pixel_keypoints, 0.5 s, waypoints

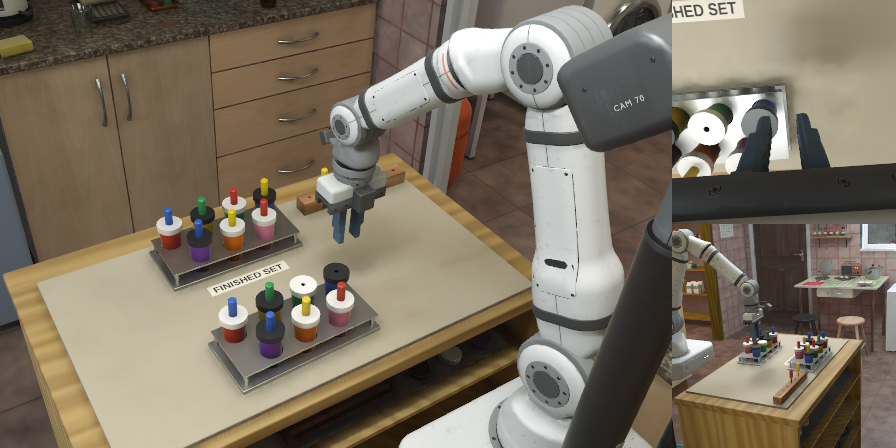R 18 14 1243, -7 77 63, 83 -30 47, 23. Base. Camera 1815, 5 -79 -61

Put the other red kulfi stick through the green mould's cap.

R520345628506431621524421619 B500500500
